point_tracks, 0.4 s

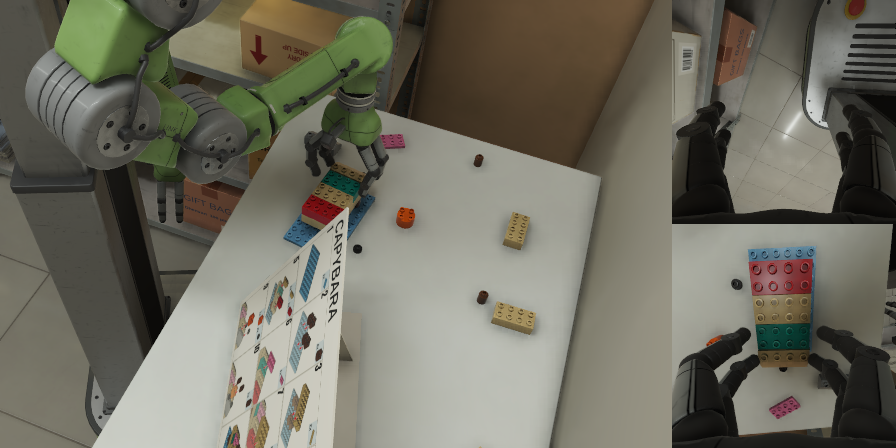R 15 -86 1259, -10 70 71, -88 -40 27, 73, tips 18 -45 147, 18 45 146, -18 37 147, -18 -38 147. L -368 -78 1668, -15 51 85, 7 86 -50, 126, tips 18 74 147, 18 -74 147, -18 -74 147, -18 74 147. Base. Camera 1815, 6 -61 -79
0: (351.7, 116.0, 1.174)
1: (368.2, 183.1, 1.246)
2: (319.8, 162.4, 1.272)
3: (0.018, -0.045, 0.147)
4: (0.018, 0.045, 0.146)
5: (-0.018, 0.037, 0.147)
6: (-0.018, -0.038, 0.147)
10: (169.2, 157.1, 1.566)
11: (170.1, 216.0, 1.631)
12: (172.8, 161.6, 1.705)
13: (0.018, 0.074, 0.147)
14: (0.018, -0.074, 0.147)
15: (-0.018, -0.074, 0.147)
16: (-0.018, 0.074, 0.147)
base: (0.000, 0.000, 0.000)

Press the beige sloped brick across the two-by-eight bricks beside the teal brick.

0: (352.1, 114.2, 1.172)
1: (370.5, 182.6, 1.243)
2: (318.2, 160.1, 1.270)
3: (0.018, -0.049, 0.147)
4: (0.018, 0.049, 0.146)
5: (-0.018, 0.040, 0.147)
6: (-0.018, -0.041, 0.147)
10: (169.3, 157.1, 1.566)
11: (170.2, 216.0, 1.631)
12: (172.8, 161.5, 1.704)
